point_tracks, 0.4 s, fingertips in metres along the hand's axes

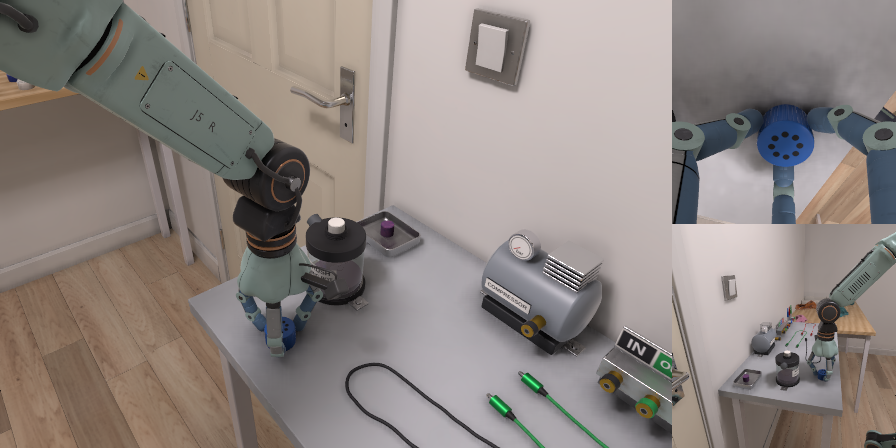R -77 146 697, 0 82 57, -85 30 -42, 41, tips 0 -27 147, 25 14 146, -25 14 147. Base. Camera 540, 0 -82 -57
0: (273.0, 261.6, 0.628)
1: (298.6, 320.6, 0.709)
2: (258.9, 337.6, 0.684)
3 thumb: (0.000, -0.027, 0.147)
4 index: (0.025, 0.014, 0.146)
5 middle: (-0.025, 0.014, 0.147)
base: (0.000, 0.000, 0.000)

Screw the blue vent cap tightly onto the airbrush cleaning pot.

0: (272.7, 256.4, 0.624)
1: (291.8, 319.1, 0.701)
2: (265.9, 330.2, 0.684)
3 thumb: (0.000, -0.002, 0.134)
4 index: (-0.006, -0.003, 0.128)
5 middle: (0.005, -0.003, 0.129)
